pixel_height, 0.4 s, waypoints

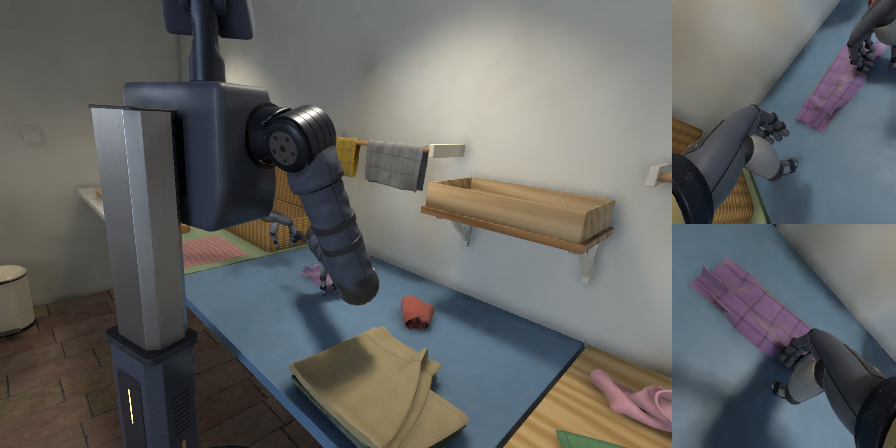R 8 538 1103, -7 99 -8, 67 11 74, 31, tips 15 24 124, 21 70 126, 4 70 125, -13 71 122, -28 73 109. L -164 454 1297, 13 99 5, -95 14 -29, 36, tips 15 -21 124, 21 -73 126, 4 -72 125, -13 -72 121, -28 -75 109. Base. Camera 556, 1 27 96, 100 -5 0

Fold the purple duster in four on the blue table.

R329285033502490498542t500480500i500524499m500519500r500518500l500517500 L284243101500500500499t500500500i500500500r500500500l500500500 B500500500
